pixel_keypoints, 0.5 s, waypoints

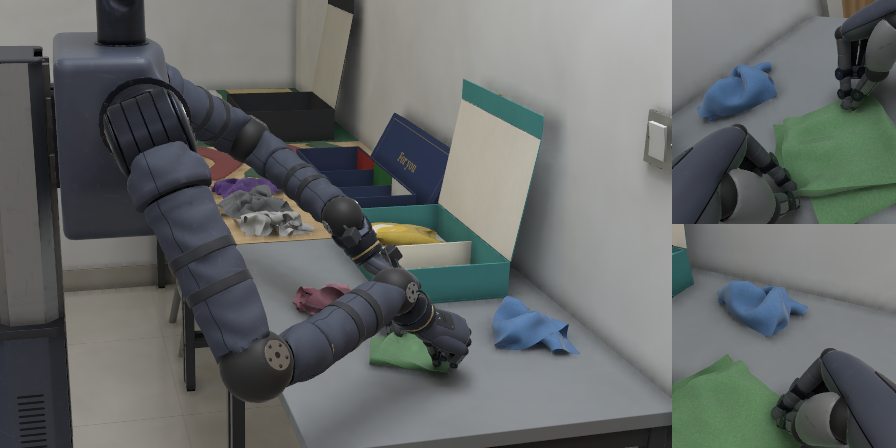R 170 223 1721, -9 70 71, 98 -4 17, 0, tips 9 46 123, 17 49 125, 6 45 62, -10 43 56, -22 42 51. L 108 186 1835, -4 100 8, -100 -4 3, 0, tips 15 -38 126, 18 -51 126, 6 -45 63, -10 -43 56, -22 -42 51. Base. Camera 1556, 2 -95 -31

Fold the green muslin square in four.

R615594482589673477615670480t506472501i498527501m500499510r500496509l501497507 L557549492550649494561649495t501489496i500508497m500500500r500500500l500500500 B500500500
